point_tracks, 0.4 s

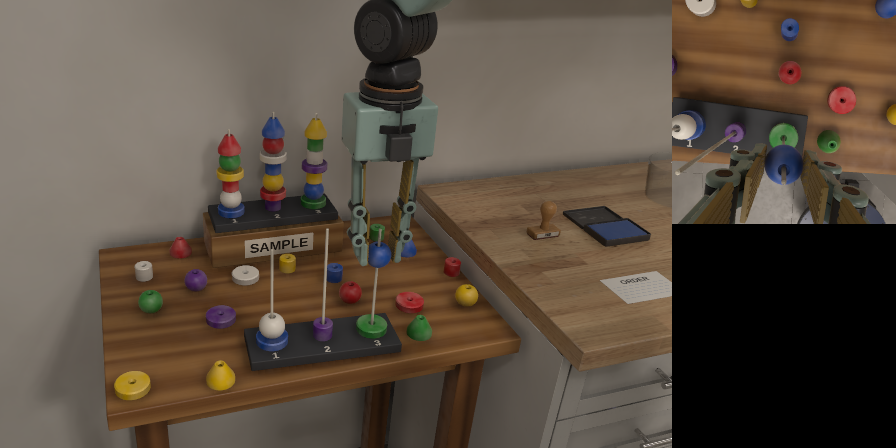R 67 35 1070, -4 88 47, 97 -8 23, 41. Base. Camera 720, 5 -88 -47
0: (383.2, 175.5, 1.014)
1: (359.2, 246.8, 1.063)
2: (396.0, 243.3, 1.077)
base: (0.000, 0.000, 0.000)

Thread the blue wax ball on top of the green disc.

0: (379.1, 225.0, 1.053)
1: (357.5, 291.1, 1.103)
2: (389.8, 287.7, 1.116)
